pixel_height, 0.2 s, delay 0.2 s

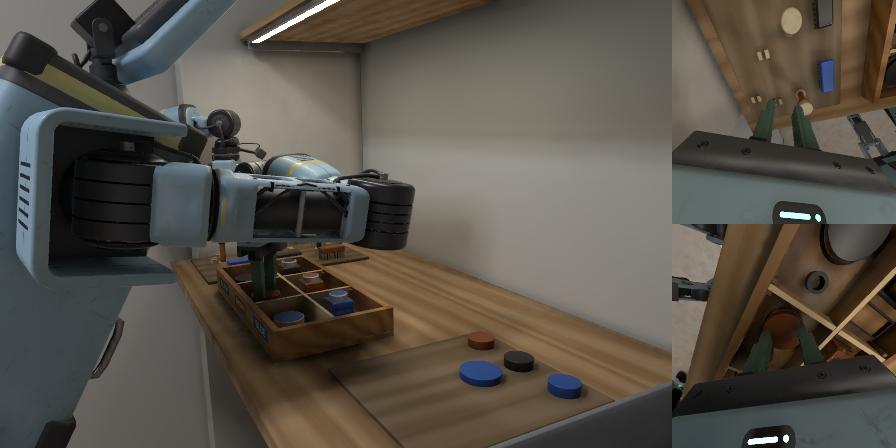R -147 308 955, 0 100 0, 34 0 94, 36. L -276 203 1299, 0 100 0, -3 0 -100, 24. Base. Camera 358, -1 19 98, 100 4 0

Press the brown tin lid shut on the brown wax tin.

R265292038 B500500500
